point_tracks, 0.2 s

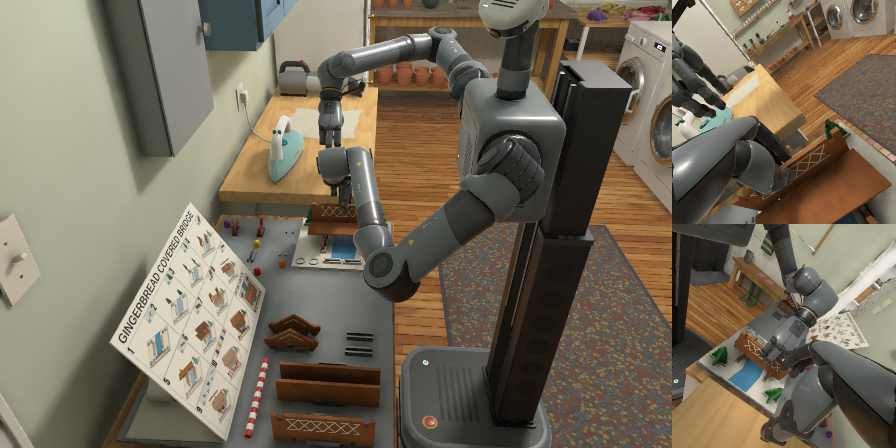R -3 -221 1442, 1 83 56, -9 56 -82, 75, tips 17 1 124, 28 92 125, 6 93 125, -13 40 67. L 26 -50 1385, 4 81 58, -9 58 -81, 2, tips 17 -38 123, 24 -56 125, 6 -56 124, -14 -43 56. Base. Camera 1638, -1 -83 -56
0: (333.6, 108.5, 1.375)
1: (335.4, 140.8, 1.481)
2: (332.4, 154.9, 1.403)
3: (0.017, 0.001, 0.124)
4: (0.028, 0.092, 0.125)
5: (0.006, 0.093, 0.125)
6: (-0.013, 0.040, 0.067)
10: (342.7, 167.7, 1.315)
11: (343.9, 207.3, 1.376)
12: (344.5, 203.0, 1.393)
13: (0.017, -0.038, 0.123)
14: (0.024, -0.056, 0.125)
15: (0.006, -0.056, 0.124)
16: (-0.014, -0.043, 0.056)
base: (0.000, 0.000, 0.000)

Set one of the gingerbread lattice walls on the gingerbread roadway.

4: (0.027, 0.092, 0.125)
10: (342.7, 169.5, 1.318)
11: (343.9, 208.7, 1.379)
12: (344.4, 204.8, 1.396)
13: (0.018, -0.055, 0.118)
14: (0.023, -0.046, 0.122)
15: (0.006, -0.049, 0.121)
16: (-0.013, -0.043, 0.056)
